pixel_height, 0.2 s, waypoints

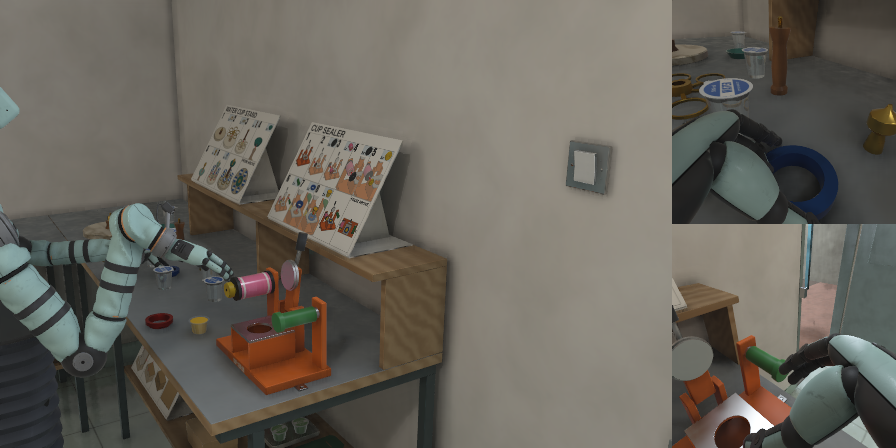R -257 480 1340, 44 71 55, 79 -1 -62, 62, tips 12 2 104, 17 76 106, 3 76 106. L -543 713 1999, 69 69 21, 29 0 -96, 59, tips 13 10 103, 13 -87 104, 5 -37 62. Base. Camera 731, 0 27 96, 100 0 0

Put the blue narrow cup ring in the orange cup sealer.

R215270251500500500501t500500500i500500500m500500500 L166269018500500500498t500497500i499501500m500501500 B500500500
